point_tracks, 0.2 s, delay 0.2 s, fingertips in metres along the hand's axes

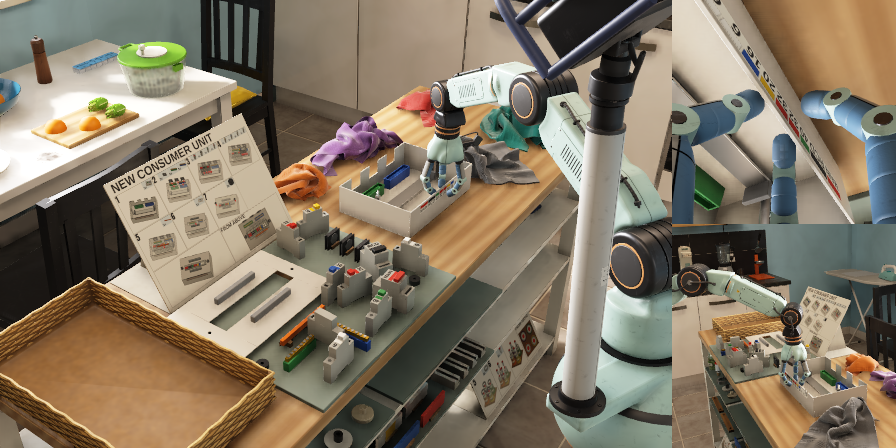R 263 -88 1986, -1 84 54, -9 54 -84, 30, tips 0 -24 147, 19 11 147, -20 12 146. Base. Camera 1074, 0 -84 -54
0: (445.0, 144.3, 1.920)
1: (440.8, 182.4, 2.007)
2: (441.2, 192.6, 1.964)
3 thumb: (0.000, -0.024, 0.147)
4 index: (0.019, 0.011, 0.147)
5 middle: (-0.020, 0.012, 0.146)
base: (0.000, 0.000, 0.000)

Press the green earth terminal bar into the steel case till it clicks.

0: (447.9, 126.8, 1.894)
1: (444.1, 166.4, 1.979)
2: (444.3, 176.0, 1.939)
3 thumb: (0.000, -0.023, 0.147)
4 index: (0.020, 0.012, 0.147)
5 middle: (-0.019, 0.011, 0.147)
